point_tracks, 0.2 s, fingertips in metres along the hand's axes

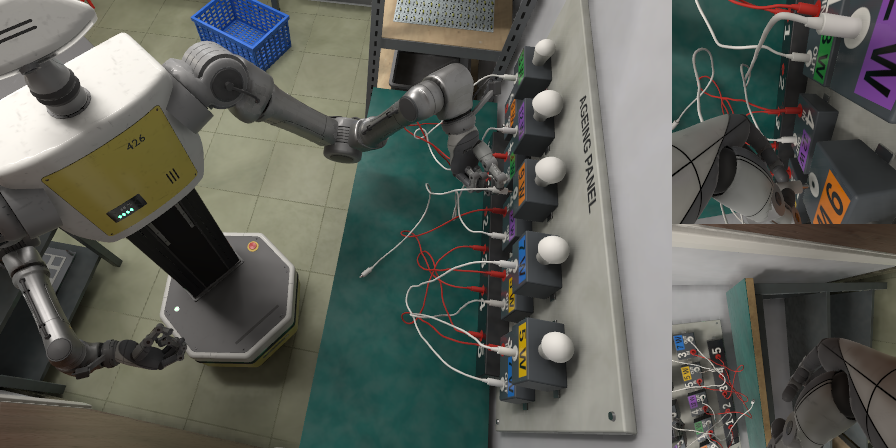R -383 267 995, 77 -64 -5, 59 68 43, 10, tips 17 32 122, 18 70 123, 7 47 80, -11 43 71. L 332 -67 843, 51 81 -30, 2 -36 -93, 1, tips 18 -38 122, 19 -61 124, 7 -49 68, -11 -47 60. Base. Camera 1868, -2 -45 -90
0: (139.1, 364.7, 1.001)
1: (171.3, 330.2, 0.988)
2: (180.8, 337.3, 1.001)
3 thumb: (0.017, 0.032, 0.122)
4 index: (0.018, 0.070, 0.123)
5 middle: (0.007, 0.047, 0.080)
6 ring: (-0.011, 0.043, 0.071)
10: (462.2, 145.8, 0.879)
11: (499.4, 187.9, 0.833)
12: (495.4, 192.3, 0.853)
13 thumb: (0.018, -0.038, 0.122)
14 index: (0.019, -0.061, 0.124)
15 middle: (0.007, -0.049, 0.068)
16 ring: (-0.011, -0.047, 0.060)
base: (0.000, 0.000, 0.000)

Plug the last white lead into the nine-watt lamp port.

0: (139.1, 364.6, 1.001)
1: (171.2, 330.2, 0.988)
2: (180.8, 337.3, 1.001)
6 ring: (-0.011, 0.044, 0.071)
10: (463.4, 146.5, 0.877)
11: (501.2, 188.7, 0.834)
12: (497.1, 192.8, 0.852)
13 thumb: (0.018, -0.044, 0.120)
14 index: (0.020, -0.055, 0.121)
